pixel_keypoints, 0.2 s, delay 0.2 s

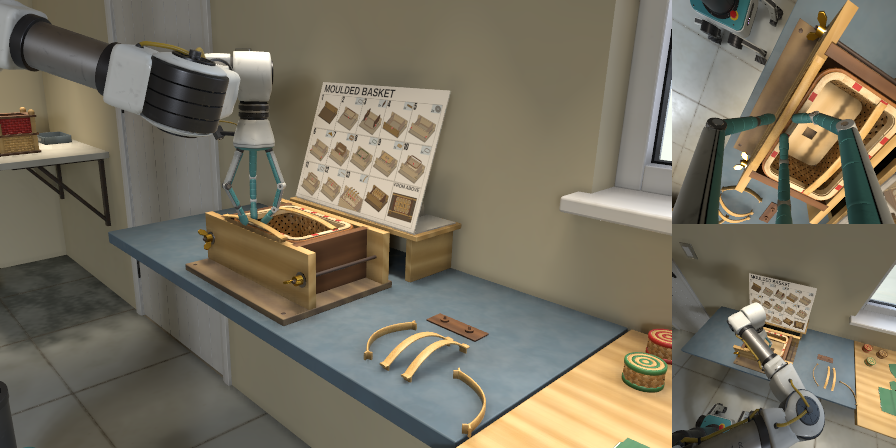R -167 -12 1210, -3 96 27, 76 -15 64, 29, tips 0 -22 199, 18 10 200, -18 10 200. Base. Camera 483, 0 -96 -28

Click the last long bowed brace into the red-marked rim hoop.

R418404500411491504425488496t500506500i492495500m507496500 B500500500
